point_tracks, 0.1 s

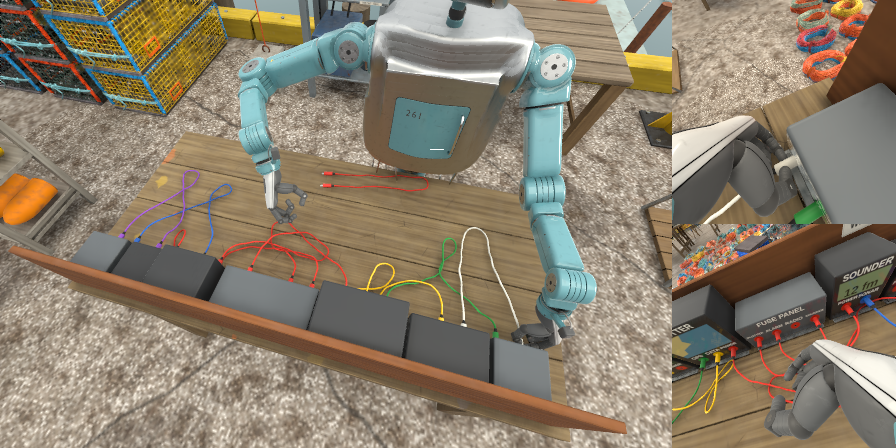R -95 -34 828, 81 46 36, -54 82 18, 15, tips 17 26 106, 17 68 107, 7 44 74. L 456 305 753, -58 61 54, -81 -47 -35, 1, tips 15 -35 106, 18 -57 109, 6 -45 63. Base. Camera 1672, -3 -51 -86
0: (261.5, 188.8, 0.785)
1: (303.9, 205.3, 0.825)
2: (297.3, 215.7, 0.831)
3: (0.017, 0.026, 0.106)
4: (0.017, 0.068, 0.107)
5: (0.007, 0.044, 0.074)
10: (563.7, 324.1, 0.688)
11: (513.6, 342.9, 0.749)
12: (518.7, 345.6, 0.757)
13: (0.015, -0.035, 0.106)
14: (0.018, -0.057, 0.109)
15: (0.006, -0.045, 0.063)
base: (0.000, 0.000, 0.000)

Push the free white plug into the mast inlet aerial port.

0: (261.3, 189.1, 0.785)
1: (303.7, 205.6, 0.825)
2: (297.2, 216.0, 0.831)
4: (0.017, 0.069, 0.108)
10: (564.7, 327.5, 0.681)
11: (514.3, 346.5, 0.742)
12: (519.1, 349.2, 0.749)
13: (0.021, -0.057, 0.090)
14: (0.024, -0.033, 0.089)
